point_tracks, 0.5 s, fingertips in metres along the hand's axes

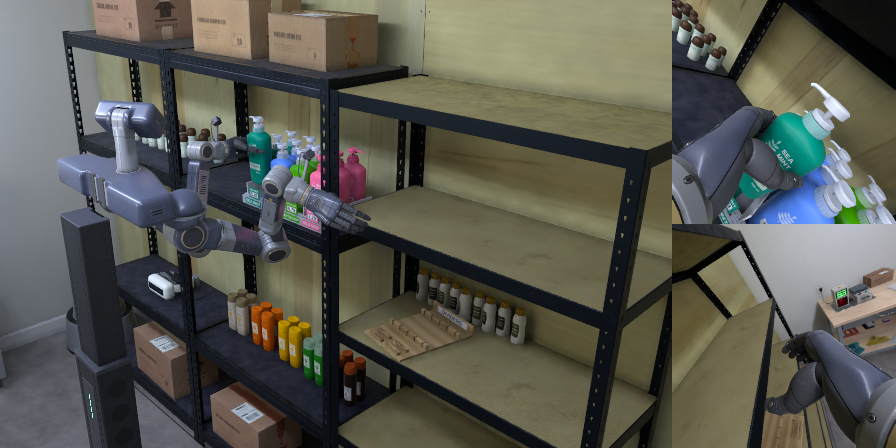R 59 -27 1846, 80 32 50, 40 33 -85, 77, tips 15 0 124, 21 93 125, 4 92 126, -13 93 122, -27 93 108. L -269 -267 2363, 95 12 30, 23 37 -90, 79, tips 14 0 124, 21 -93 125, 4 -95 125, -13 -96 122, -28 -92 108. Base. Camera 1139, 0 -93 -37
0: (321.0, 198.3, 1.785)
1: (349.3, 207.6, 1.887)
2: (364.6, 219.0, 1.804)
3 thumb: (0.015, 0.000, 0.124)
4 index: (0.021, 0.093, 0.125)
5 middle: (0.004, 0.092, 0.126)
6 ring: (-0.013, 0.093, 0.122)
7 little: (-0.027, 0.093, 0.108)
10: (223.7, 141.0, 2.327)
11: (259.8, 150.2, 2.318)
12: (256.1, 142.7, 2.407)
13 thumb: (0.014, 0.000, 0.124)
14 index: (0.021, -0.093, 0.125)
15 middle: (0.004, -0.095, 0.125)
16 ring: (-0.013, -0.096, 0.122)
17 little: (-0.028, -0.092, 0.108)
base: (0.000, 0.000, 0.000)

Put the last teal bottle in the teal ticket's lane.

0: (321.1, 198.3, 1.786)
1: (349.4, 207.6, 1.888)
2: (364.6, 219.0, 1.805)
3 thumb: (0.016, 0.000, 0.124)
5 middle: (0.004, 0.093, 0.126)
7 little: (-0.027, 0.095, 0.108)
10: (225.3, 146.4, 2.339)
11: (260.9, 155.2, 2.335)
12: (257.9, 149.1, 2.411)
13 thumb: (0.019, -0.046, 0.117)
14 index: (0.020, -0.068, 0.124)
15 middle: (0.004, -0.084, 0.125)
16 ring: (-0.012, -0.089, 0.122)
17 little: (-0.028, -0.090, 0.109)
